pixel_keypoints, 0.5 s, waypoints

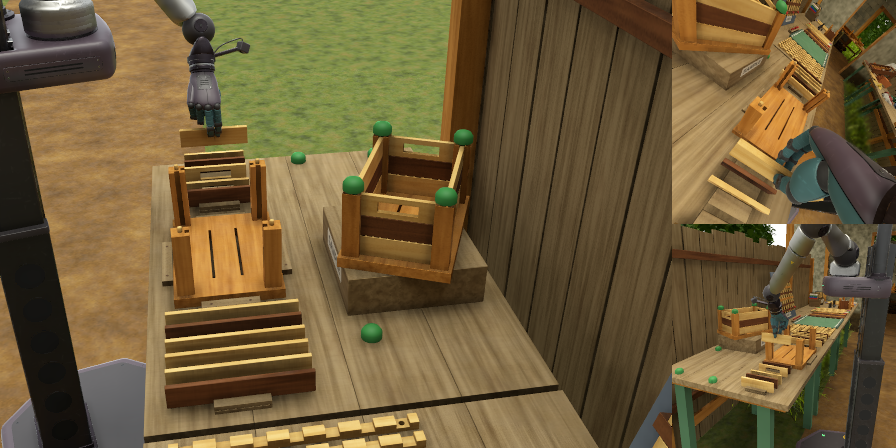R -293 -225 1891, -3 81 59, 18 58 -79, 5, tips 15 38 124, 23 57 125, 6 58 124, -10 43 56, -22 42 51. Base. Camera 977, 1 -86 -51

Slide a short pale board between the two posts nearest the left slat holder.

R376311431379376437380382440t502519493i498490496m500492496r500499500l500500500 B500500500
